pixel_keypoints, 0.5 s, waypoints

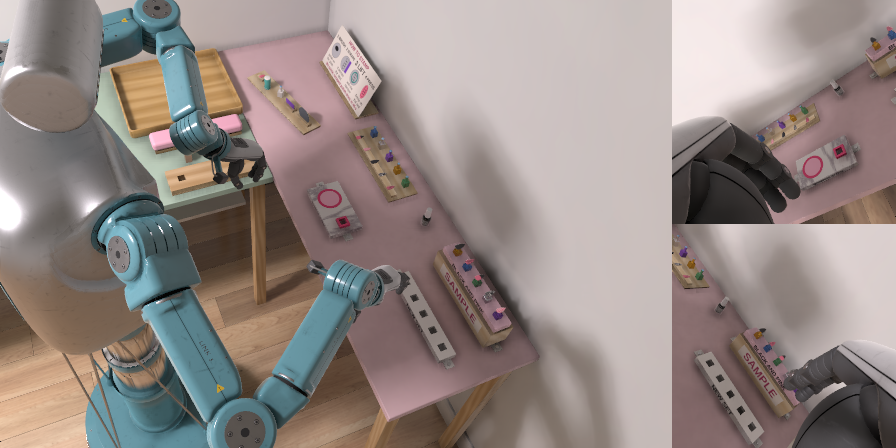R 75 153 1204, -8 59 80, 75 -49 44, 96, tips 15 -12 123, 21 106 124, 4 106 125. L -195 -97 1346, -9 59 80, -75 49 -44, 24, tips 15 -27 124, 21 -66 125, 4 -66 125. Base. Camera 2213, 9 -59 -80

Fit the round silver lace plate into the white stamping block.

R546566500515639500558591500t500500500 L409376500402440499421425501t500500500i500500500m500500500 B644503402
